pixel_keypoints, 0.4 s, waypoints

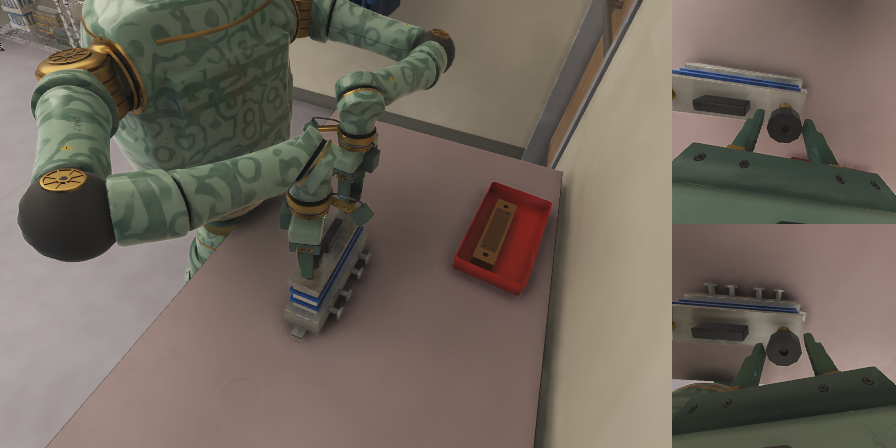R -46 57 740, -5 70 72, -10 71 -70, 54. L 30 -63 861, -5 70 71, 48 -61 63, 53. Base. Camera 752, 5 -70 -72

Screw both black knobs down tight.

R473472500459530489488565512 L518378500507436500521470500 B500500500
